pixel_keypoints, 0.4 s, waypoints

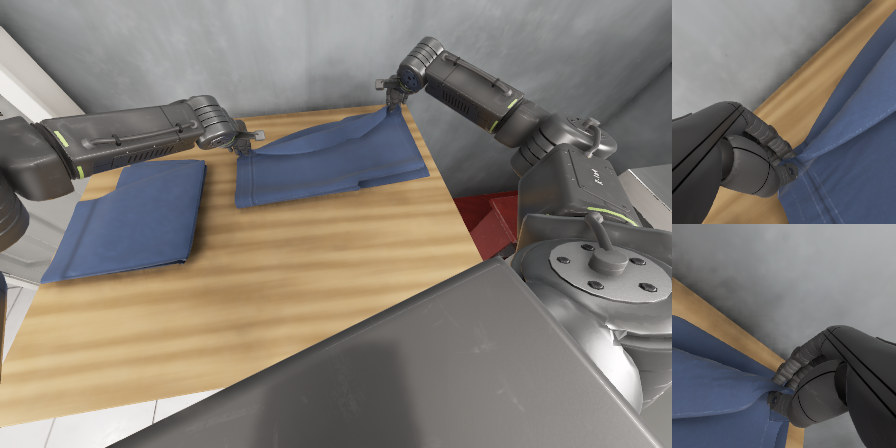R 154 -327 695, 0 44 90, -4 -90 44, 2, tips 13 34 103, 18 49 104, 3 50 104, -10 46 103, -23 47 92. L -226 -183 627, -1 44 90, 16 89 -43, 0, tips 13 -39 103, 17 -50 107, 4 -47 106, -11 -41 102, -24 -42 92. Base. Camera 481, 0 -52 -86

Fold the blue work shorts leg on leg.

R560272549551335545550330539t501508497i500494498m500498499r500501500l500500500 L395337519412399516412390515t502490496i499513495m500506497r500499500l500500500
